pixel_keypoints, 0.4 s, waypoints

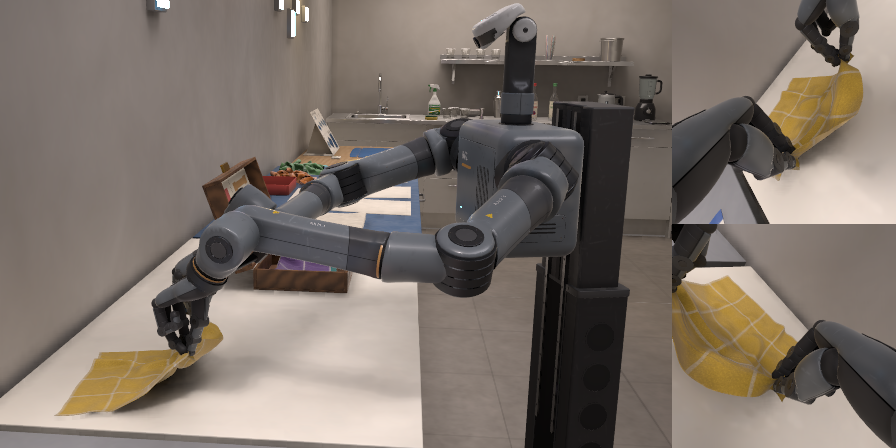R -264 165 1456, -2 98 20, -98 2 -19, 0, tips 15 39 124, 24 50 125, 6 50 125, -14 43 56. L -247 198 1276, -1 97 23, 87 12 -47, 0, tips 16 -38 124, 24 -50 125, 6 -46 122, -14 -43 56. Base. Camera 1415, 1 -98 -21

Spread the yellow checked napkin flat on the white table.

R382521507387613507376613507t505527488i499485494m500488493r500499502 L368566489375673489365669489t504471487i499516493m500507496r500500500
